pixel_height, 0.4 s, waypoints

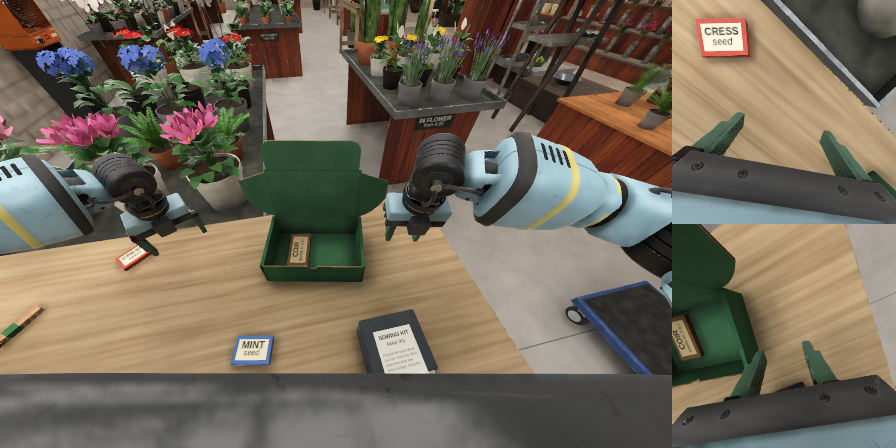R 150 405 308, -1 99 14, 100 1 -1, 51. L -402 463 340, -11 99 8, 77 3 64, 105. Base. Head 0 50. Camera 549, 0 77 64, 100 0 0

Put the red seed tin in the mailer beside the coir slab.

R401234144 L137242077505471503500 B500501500
